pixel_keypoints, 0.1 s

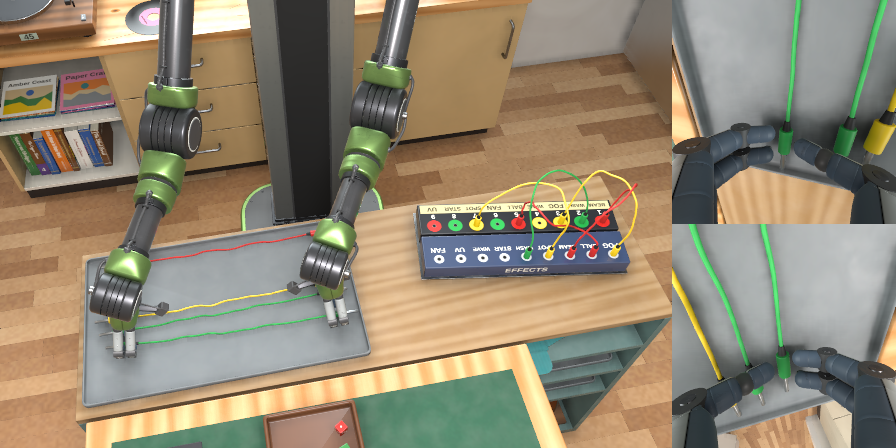R -429 246 1372, -14 74 66, 16 68 -72, 18, tips 0 -18 130, 12 17 130, -12 17 130. L 3 189 1412, 16 72 68, -15 -66 73, 18, tips 0 18 129, 12 -17 131, -12 -17 131. Base. Camera 1269, 0 -59 -81

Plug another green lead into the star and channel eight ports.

R290634499295671503295690509t500500500i500500499m500500499 L491589498499626503501644509t500500500i500500500m500500500 B500500500
